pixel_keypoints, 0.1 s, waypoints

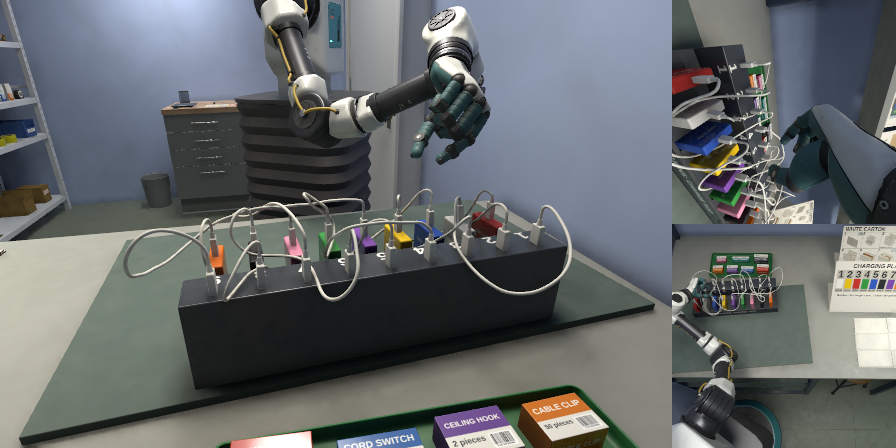R 129 -97 532, -58 81 -7, 51 30 -81, 19, tips 15 23 124, 15 71 125, 6 43 74, -10 40 66, -21 39 59. Base. Camera 347, -2 -92 -39

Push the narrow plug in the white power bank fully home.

R657298533598392522622399521t500500500i500500500m500500500l500500500 B500500500
